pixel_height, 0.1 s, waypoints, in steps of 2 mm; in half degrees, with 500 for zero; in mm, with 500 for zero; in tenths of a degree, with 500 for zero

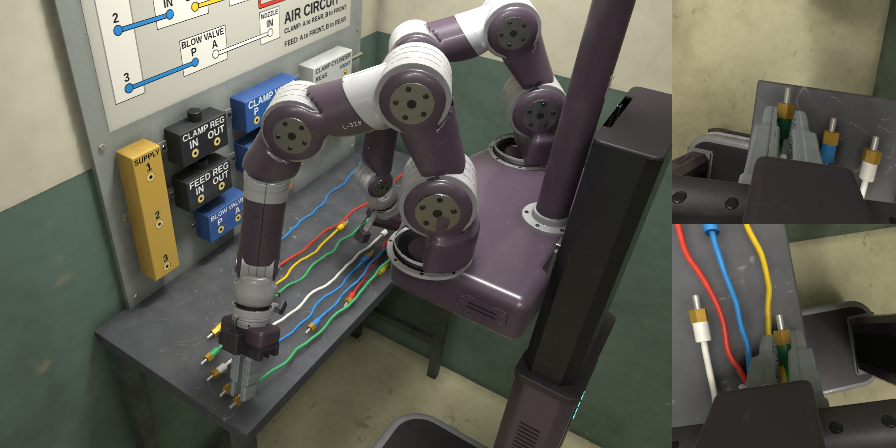R 179 833 1087, 39 89 25, 79 -18 -58, 13. L -135 828 652, -11 89 -44, -79 19 58, 13. Base. Camera 1693, 2 59 81, 100 -3 0

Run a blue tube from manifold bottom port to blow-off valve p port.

R406249418500500501487 L248401421499500499487 B501500500
